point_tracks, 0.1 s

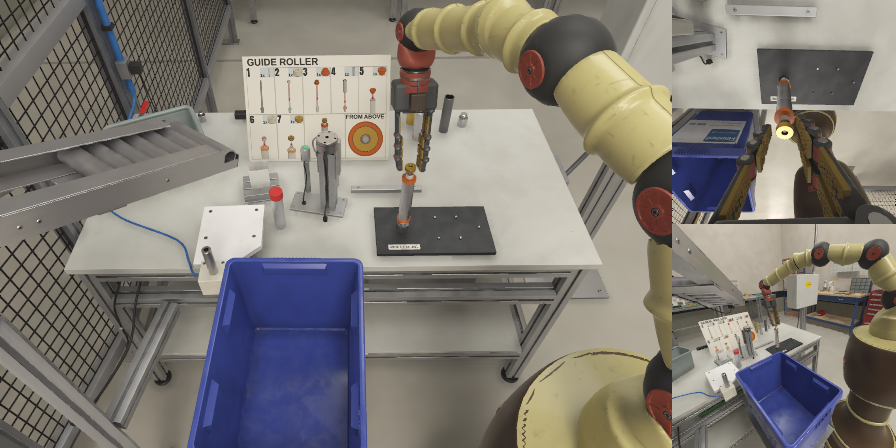R 169 -144 1093, 3 86 50, 100 -5 4, 36. Base. Camera 976, -1 -66 -75
0: (412.2, 107.5, 1.032)
1: (397.2, 160.2, 1.092)
2: (421.6, 159.0, 1.094)
base: (0.000, 0.000, 0.000)

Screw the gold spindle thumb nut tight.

0: (412.5, 108.0, 1.030)
1: (397.3, 160.3, 1.092)
2: (421.7, 159.0, 1.094)
